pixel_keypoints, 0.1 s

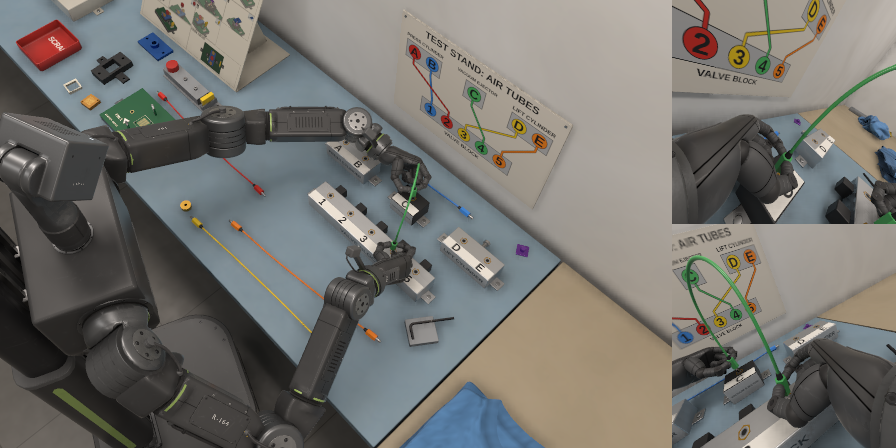R 123 43 1337, 2 -51 86, 100 3 -1, 3, tips 17 28 90, 16 49 91, 6 38 53, -9 36 47, -18 35 43. L 173 -69 1399, 19 97 -14, -97 17 -16, 2, tips 14 -29 91, 16 -50 91, 5 -37 55, -9 -36 48, -18 -34 44. Base. Camera 1235, -1 -51 -86

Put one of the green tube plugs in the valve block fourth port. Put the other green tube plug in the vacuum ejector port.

R560580503553530503560531503t499507497i500495498m500500500r500500500l500500500 L566377503573455503580454503t501497499i500503499m500500500r500500500l500500500 B500500500
